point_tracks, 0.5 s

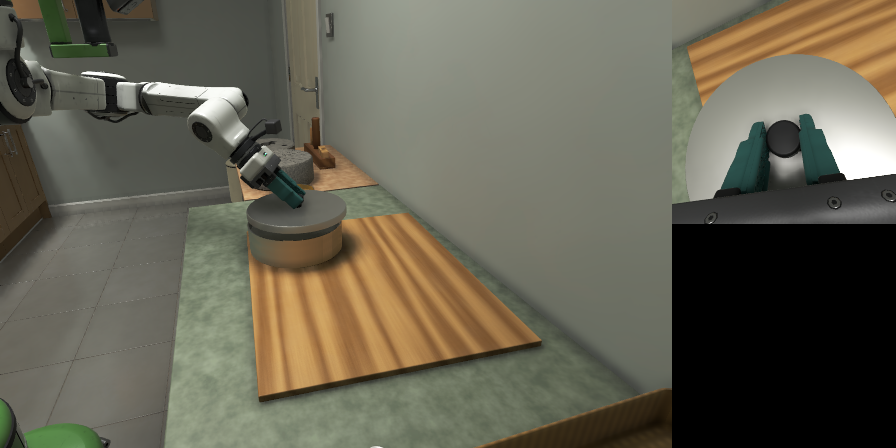R -85 -57 847, 72 65 25, -6 42 -91, 31. Base. Camera 429, -2 -91 -41
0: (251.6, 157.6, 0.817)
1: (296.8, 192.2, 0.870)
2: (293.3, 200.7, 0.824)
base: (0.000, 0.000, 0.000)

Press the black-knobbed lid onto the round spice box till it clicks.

0: (249.6, 160.4, 0.826)
1: (294.1, 195.4, 0.875)
2: (291.2, 202.2, 0.838)
